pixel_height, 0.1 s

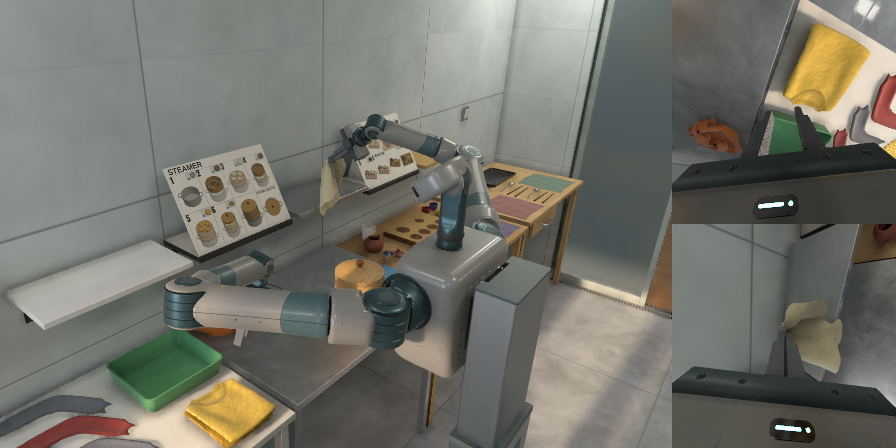R -6 585 1953, -58 62 54, 44 79 -43, 2. L -272 948 1306, -25 97 4, -17 0 -99, 40. Base. Camera 1126, 1 40 92, 100 -1 0

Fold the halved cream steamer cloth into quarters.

R332154541506498506498 L240336178500500500500 B500500500
